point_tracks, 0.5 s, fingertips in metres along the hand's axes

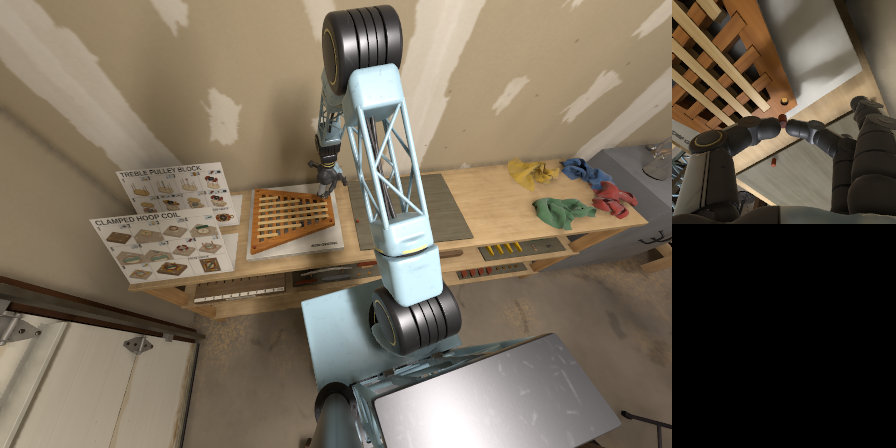R -32 -150 1079, 0 55 83, 54 -70 46, 5, tips 0 -16 158, 30 95 176, 0 12 160, -30 94 176. Base. Head -16 57. Camera 930, 0 -54 -84
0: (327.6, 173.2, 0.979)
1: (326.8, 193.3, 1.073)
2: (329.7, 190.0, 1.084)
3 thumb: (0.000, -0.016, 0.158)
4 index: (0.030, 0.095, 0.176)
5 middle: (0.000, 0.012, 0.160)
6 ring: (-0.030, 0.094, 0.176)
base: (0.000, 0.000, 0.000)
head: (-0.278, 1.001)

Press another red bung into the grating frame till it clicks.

0: (324.8, 176.0, 0.997)
1: (324.4, 195.0, 1.094)
2: (326.9, 192.4, 1.103)
3 thumb: (0.000, -0.013, 0.156)
5 middle: (0.000, 0.007, 0.158)
6 ring: (-0.030, 0.095, 0.176)
